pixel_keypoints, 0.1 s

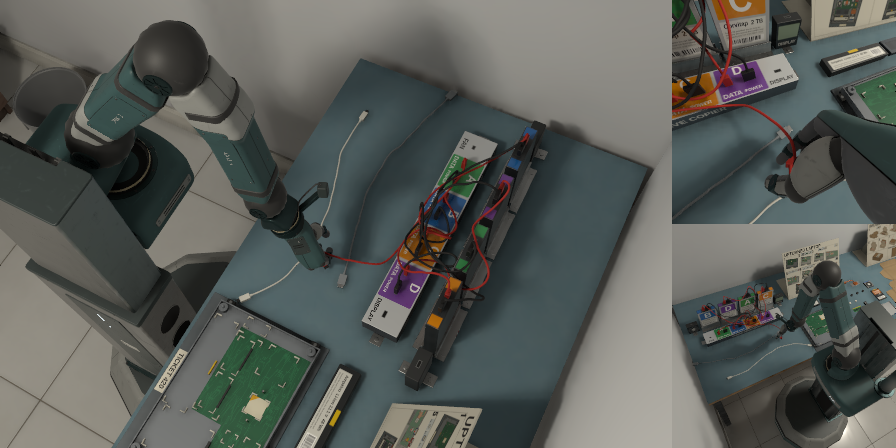R -18 37 1515, 33 -12 94, 19 98 5, 8, tips 15 30 124, 15 64 126, 6 44 75. Base. Camera 1431, -7 -44 -89

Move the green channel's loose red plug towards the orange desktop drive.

R472533494487509497493534496t500500500i500500500m500500499 B500500500
